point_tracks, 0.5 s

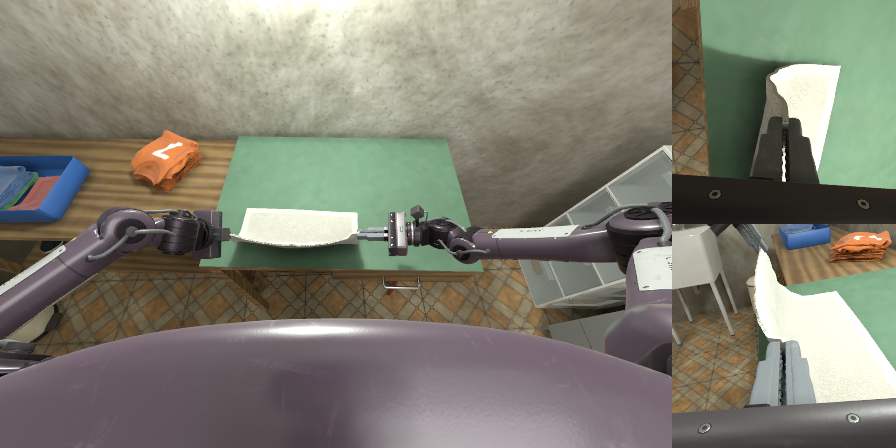R 70 28 693, -97 2 23, 11 -84 54, 3. L -300 29 683, 0 5 100, 1 -100 5, 3. Base. Head 0 60. Camera 759, 0 -50 -87
0: (405.4, 232.7, 0.666)
1: (360.2, 236.8, 0.687)
2: (360.6, 229.8, 0.699)
10: (201.1, 233.3, 0.563)
11: (224.9, 229.4, 0.684)
12: (224.7, 237.7, 0.683)
base: (0.000, 0.000, 0.000)
head: (-0.001, 1.048)

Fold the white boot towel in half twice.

0: (404.8, 231.1, 0.669)
1: (359.9, 235.3, 0.692)
2: (360.3, 229.3, 0.704)
10: (202.6, 231.1, 0.569)
11: (226.0, 229.0, 0.689)
12: (225.7, 236.3, 0.688)
head: (0.000, 1.047)
